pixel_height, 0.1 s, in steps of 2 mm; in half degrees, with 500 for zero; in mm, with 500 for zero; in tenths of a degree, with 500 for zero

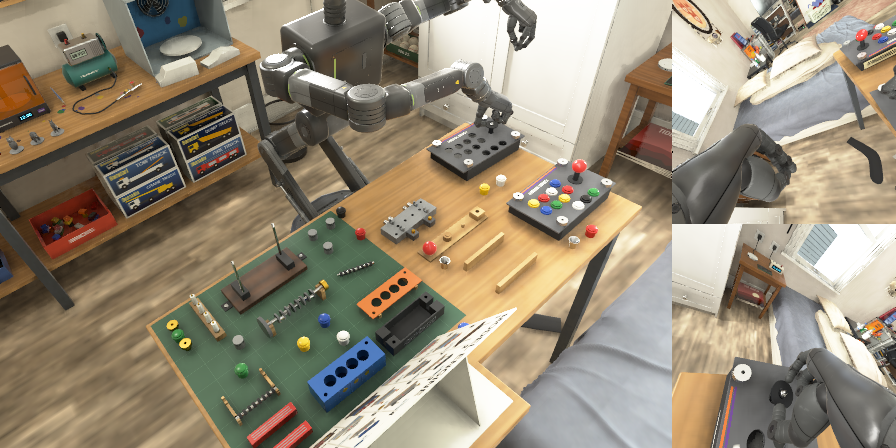R 380 866 1238, 0 100 1, 99 0 17, 20, tips 17 22 107, 17 69 108, 6 45 64, -10 42 57, -22 41 52. L 498 742 1482, 0 100 -1, -84 0 54, 0, tips 12 -44 121, 24 -47 125, 7 -54 126, -10 -42 61, -22 -40 55. Base. Camera 1735, -7 70 71, 99 10 0

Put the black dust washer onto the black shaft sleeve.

R491126433500500500485t499503498i501494498m500500500r500500500l500500501 L517045496500500500501t500501500i500500500m500503498l501500499 B500500500
